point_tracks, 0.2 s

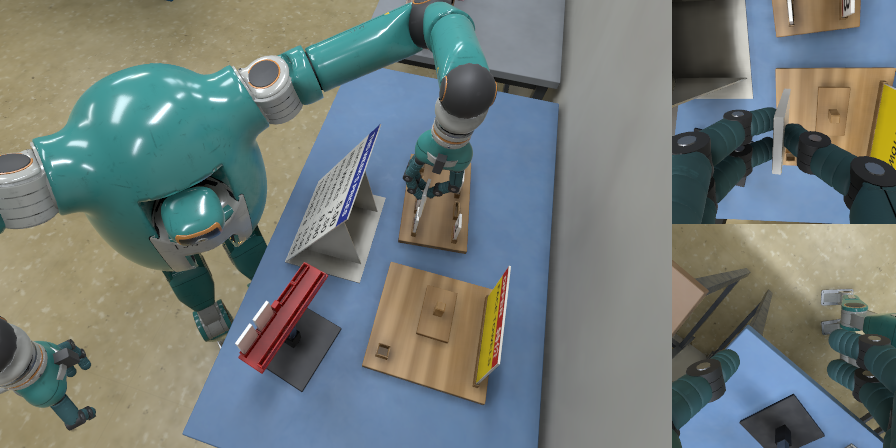R -397 258 682, 0 52 85, -49 -74 45, 60, tips 0 -39 145, 12 38 147, -12 38 147. L 167 -61 793, -5 51 86, 93 33 -14, 0, tips 0 6 145, 12 -10 146, -12 -10 146. Base. Camera 959, 0 -53 -85
0: (35.9, 370.4, 0.580)
1: (86.8, 412.2, 0.664)
2: (74.9, 365.2, 0.700)
3: (0.000, -0.039, 0.145)
4: (0.012, 0.038, 0.147)
5: (-0.012, 0.038, 0.147)
10: (444.4, 145.9, 0.690)
11: (432.3, 191.1, 0.792)
12: (421.7, 187.5, 0.795)
13: (0.000, 0.006, 0.145)
14: (0.012, -0.010, 0.146)
15: (-0.012, -0.010, 0.146)
base: (0.000, 0.000, 0.000)

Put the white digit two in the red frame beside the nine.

0: (35.9, 370.6, 0.580)
1: (86.8, 412.6, 0.664)
2: (74.8, 365.1, 0.700)
3: (0.000, -0.040, 0.145)
10: (419.2, 153.9, 0.662)
11: (409.5, 199.9, 0.764)
12: (398.7, 195.9, 0.767)
13: (0.000, -0.022, 0.126)
14: (0.012, 0.014, 0.133)
15: (-0.012, 0.014, 0.133)
